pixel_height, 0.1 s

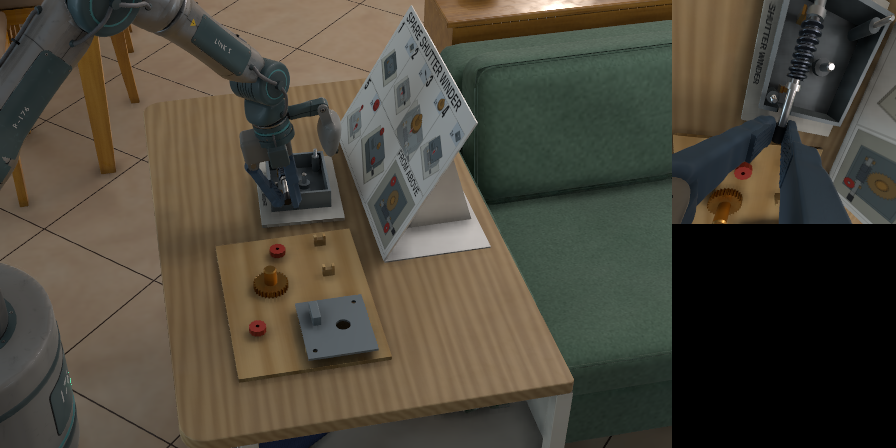R -99 1184 1599, 17 99 1, 98 -17 12, 12. Base. Camera 1239, -1 61 79, 100 2 0

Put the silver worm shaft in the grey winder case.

R290201046500500500488 B500500500
